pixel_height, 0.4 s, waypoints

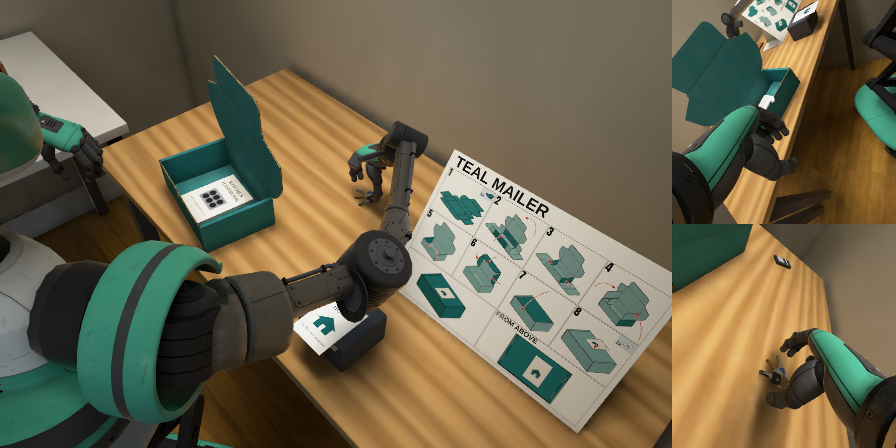R 73 794 868, 0 100 -1, -48 1 88, 69, tips 15 5 125, 24 88 125, 6 88 125, -10 40 66, -21 39 60. L -534 711 809, 2 100 -1, -100 2 7, 37, tips 15 -21 124, 21 -73 125, 4 -73 125, -13 -73 122, -28 -75 109. Base. Camera 848, 0 73 69, 100 0 0

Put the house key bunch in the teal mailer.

R367185038500538499501t500500500i500500500m500500500l500500500 L077174137500500500499t500500500i500500500m500500500r500500500l500500500 B500500500
